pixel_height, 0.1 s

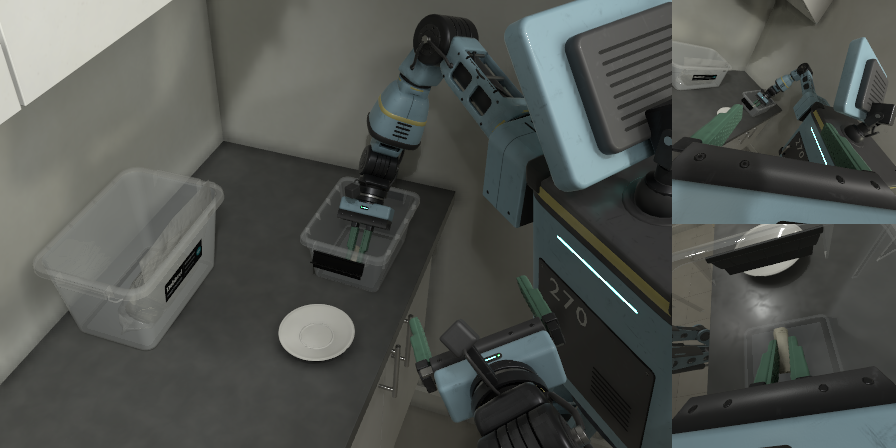R 35 1061 1171, -25 73 -63, -93 0 36, 14. L 139 561 534, -8 19 98, 92 -36 15, 110. Camera 1097, 0 64 77, 100 1 0

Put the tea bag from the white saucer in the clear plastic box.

R355257033501498499524 L471309537500500500500
